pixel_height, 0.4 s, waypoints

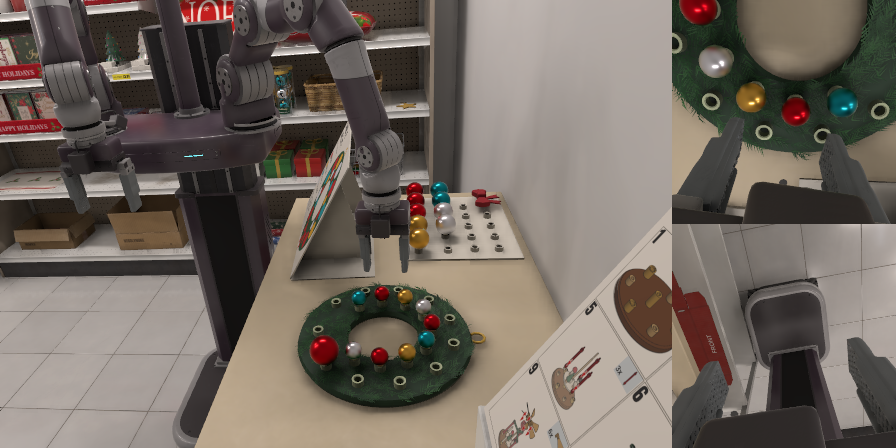R -458 354 830, 0 100 0, -100 0 9, 94. L 54 504 791, 2 100 -3, -98 2 20, 61. Base. Camera 616, -4 46 89, 100 8 0

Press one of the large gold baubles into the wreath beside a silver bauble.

R108203262500500500500 L414226106499453498500 B500500500
